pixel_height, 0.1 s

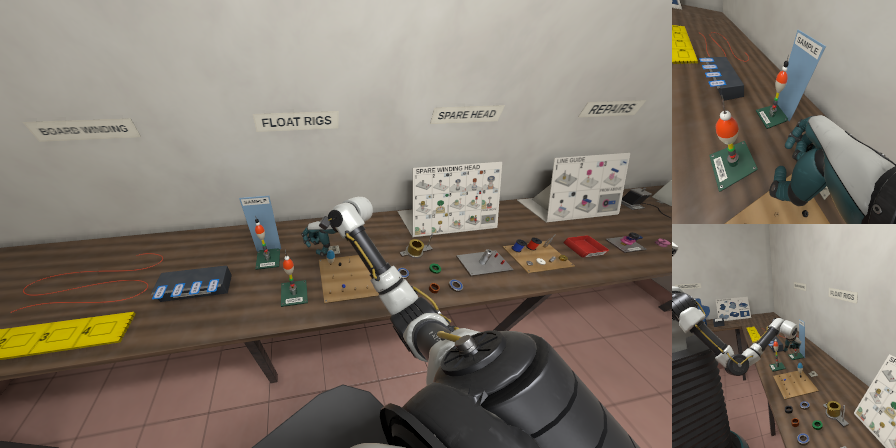R -71 559 499, -23 94 -26, -73 1 68, 17, tips 17 25 107, 17 69 107, 6 44 73, -10 41 65, -21 40 58. Base. Head -34 40. Camera 707, 1 66 75, 100 -1 0

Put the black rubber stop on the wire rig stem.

R324249117505505496501t500500500i500500500m500500500r500500501l500499501 B500500500
